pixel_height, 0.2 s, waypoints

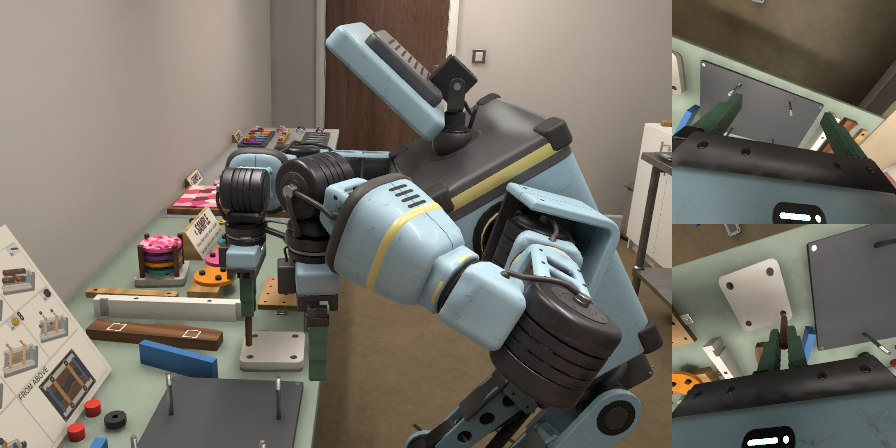R -142 486 998, 0 100 0, -5 0 -100, 11. L -21 402 719, 0 100 0, 10 0 -100, 110. Base. Camera 604, 0 32 95, 100 -2 0

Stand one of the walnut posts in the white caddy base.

R248307115501500500489 L313344202 B500500500
